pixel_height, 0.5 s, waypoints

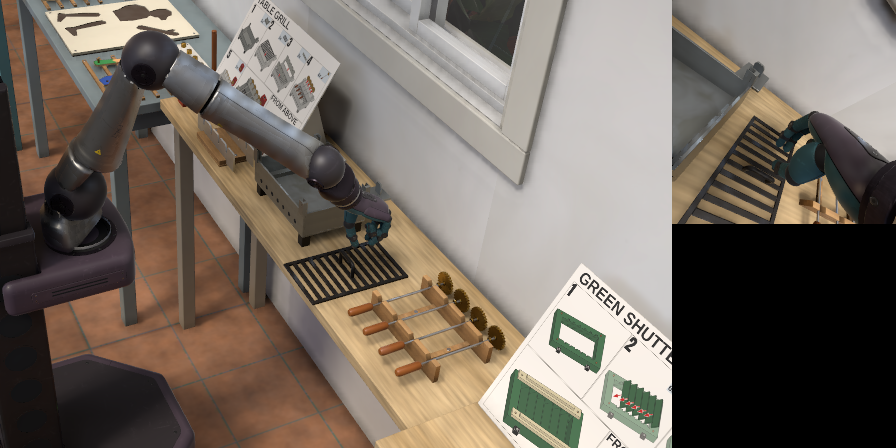R 143 1095 1436, 0 100 0, 88 0 48, 19, tips 15 30 124, 23 64 125, 7 64 125, -10 40 66, -21 39 60. Base. Camera 1171, 5 59 80, 100 -8 0

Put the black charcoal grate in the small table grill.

R349240078500501500499t500500500i500500500m500500500r500500500l500499500
